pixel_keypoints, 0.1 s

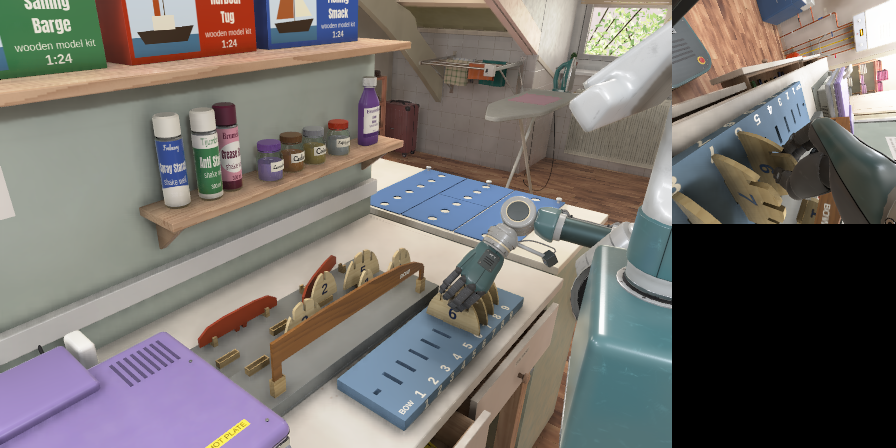R 260 168 1063, -44 67 60, -44 42 -80, 1, tips 15 40 123, 20 57 125, 5 54 125, -12 51 122, -28 60 109. Base. Camera 686, 0 -91 -42

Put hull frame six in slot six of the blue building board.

R655563500621610502618621498t500499500i500501500m500501500r500501500l500501500 B500500500
